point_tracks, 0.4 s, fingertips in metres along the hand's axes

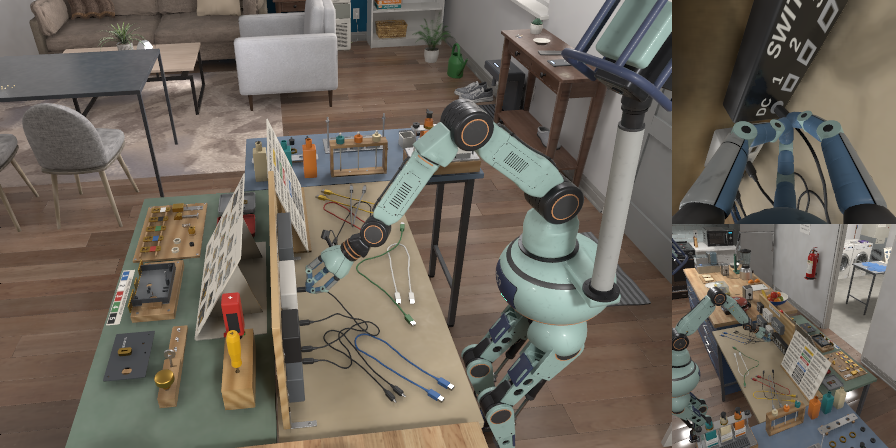R -76 166 1554, -72 60 36, 70 57 44, 0, tips 0 3 142, 8 7 147, -8 8 147. Base. Camera 1965, -2 -82 -57
0: (338.7, 258.4, 1.510)
1: (304.8, 281.4, 1.549)
2: (310.0, 285.2, 1.558)
3 thumb: (0.000, 0.003, 0.142)
4 index: (0.008, 0.007, 0.147)
5 middle: (-0.008, 0.008, 0.147)
base: (0.000, 0.000, 0.000)

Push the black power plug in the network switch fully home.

0: (335.1, 258.5, 1.509)
1: (300.8, 281.1, 1.548)
2: (306.0, 284.9, 1.557)
3 thumb: (0.000, 0.001, 0.141)
4 index: (-0.005, -0.002, 0.139)
5 middle: (0.004, -0.002, 0.139)
